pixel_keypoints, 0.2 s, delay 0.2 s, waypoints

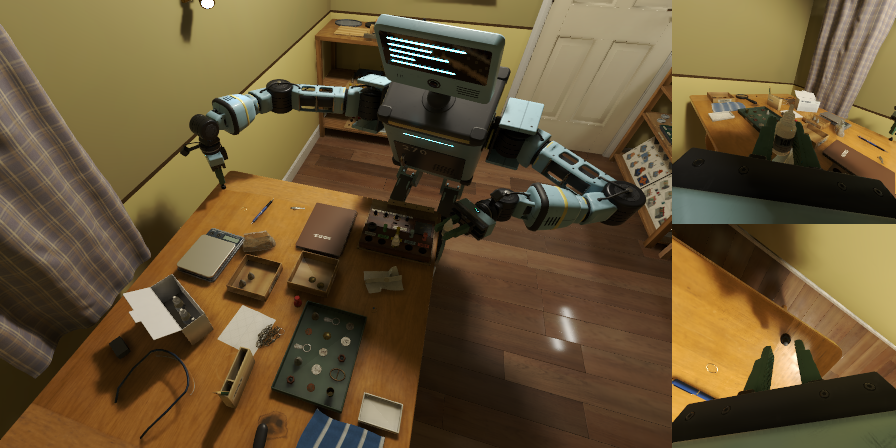R -427 -170 1258, 0 69 73, -48 -64 60, 30. L 277 19 879, -88 34 -33, -47 -62 62, 23. Base. Camera 843, 0 -69 -72

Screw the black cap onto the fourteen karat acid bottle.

R377390502386436502382425502 L640486500601503498610515503 B500500500
